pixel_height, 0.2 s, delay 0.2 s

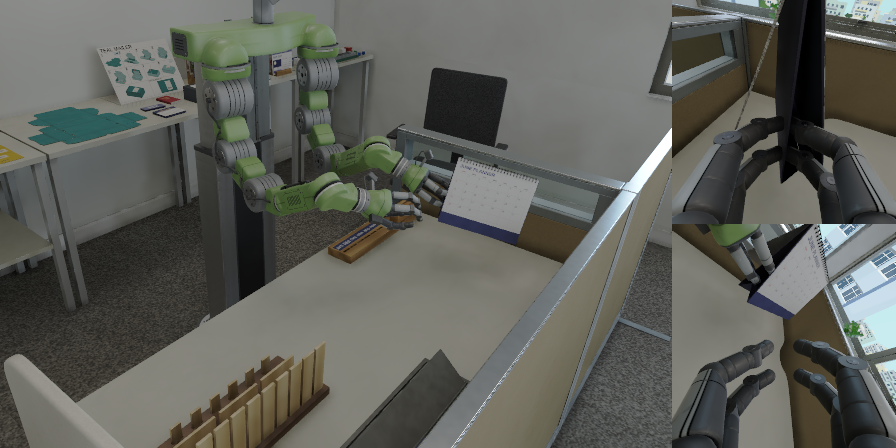R 223 661 1257, 88 37 29, 47 -76 -44, 20, tips 18 -18 147, 18 18 147, -18 18 147, -18 -18 147. L 356 698 1435, 85 42 -32, -31 -9 -95, 0, tips 19 5 145, 18 -5 145, -18 -6 145, -18 4 145. Base. Camera 939, 2 48 88, 100 -4 0

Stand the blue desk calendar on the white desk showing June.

R406219271465490497501t500500500i500500499m500500499r500500500 L448198241500500499500t500471479i499527485m499531481r499463471 B500500500
